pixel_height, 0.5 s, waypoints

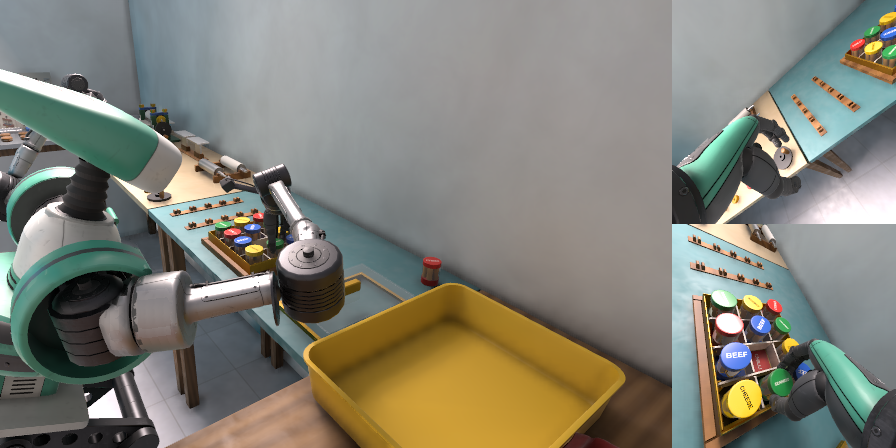R -126 479 991, -3 100 2, 12 -1 99, 36, tips 15 20 124, 24 71 125, 6 71 125, -10 43 56, -22 42 51. L -584 354 1281, -1 100 0, -83 -1 -56, 54, tips 15 -12 125, 24 -81 126, 6 -81 125, -10 -40 66, -21 -39 60. Base. Camera 541, 2 39 92, 100 -4 0

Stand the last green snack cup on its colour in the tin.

R275243059500500500509t500496500i500504500m500505500r500500501l500500501 L127153187500500500501t500500500i500500500r500500499l500500500 B500500500
